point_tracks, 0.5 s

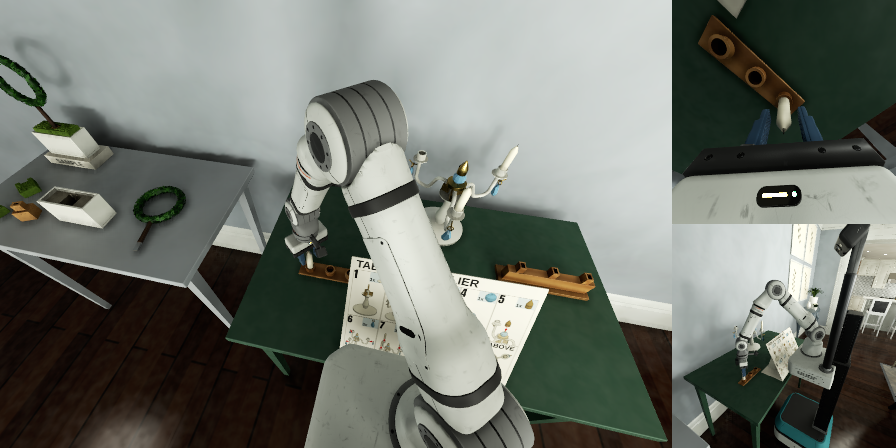R -81 99 848, 0 61 79, -81 46 -36, 39. Base. Head 13 52. Camera 1570, 0 -62 -78
0: (305.1, 232.6, 0.753)
1: (316.4, 250.9, 0.859)
2: (300.1, 260.6, 0.837)
base: (0.000, 0.000, 0.000)
head: (0.227, 0.901)

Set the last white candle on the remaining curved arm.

0: (305.2, 233.3, 0.756)
1: (313.4, 253.3, 0.857)
2: (303.4, 259.2, 0.844)
